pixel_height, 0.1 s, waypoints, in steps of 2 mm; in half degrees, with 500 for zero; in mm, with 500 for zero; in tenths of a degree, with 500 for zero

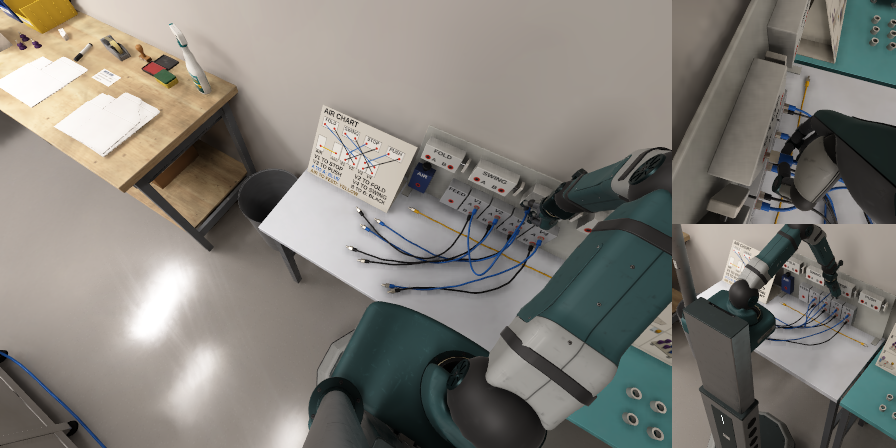R 580 772 430, -19 72 67, 55 64 -53, 2, tips 13 35 106, 19 58 107, 7 45 62. Base. Camera 1846, 0 90 44, 100 0 0

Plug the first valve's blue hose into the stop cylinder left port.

R523210537500500499499t502509496i502491495m500500501 B500500500
